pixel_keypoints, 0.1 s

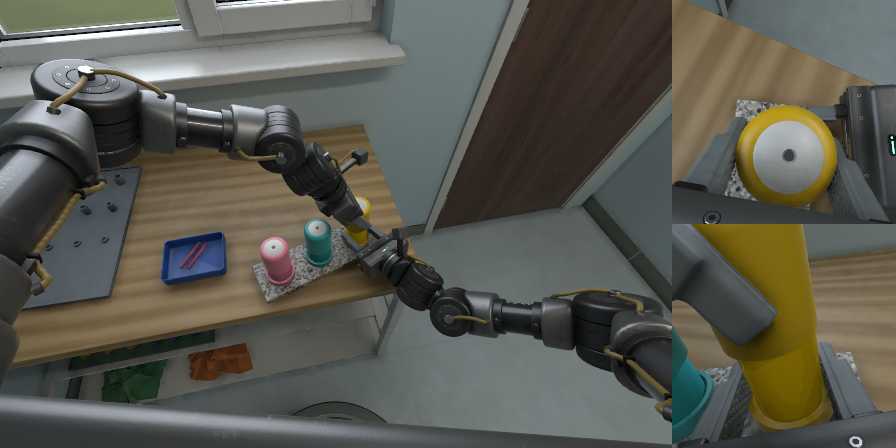R 48 18 781, -57 -52 64, 81 -47 34, 50. L 52 -23 727, 48 34 81, 38 75 -54, 58. Base. Camera 691, 0 -59 -81

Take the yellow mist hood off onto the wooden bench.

R552554504509520506529502502 L496433464529487472516454466 B500500500
